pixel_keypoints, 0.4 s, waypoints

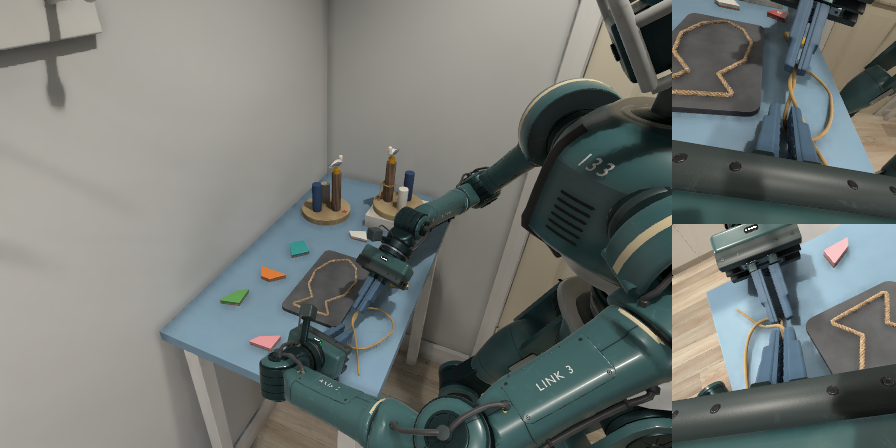R 52 170 849, -54 82 -17, -75 -38 55, 3. L 16 220 829, 51 -11 85, 83 33 -46, 10. Base. Camera 673, 2 -83 -56

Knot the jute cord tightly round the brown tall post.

R553548500527623502520617498 L473695494514668493498655498
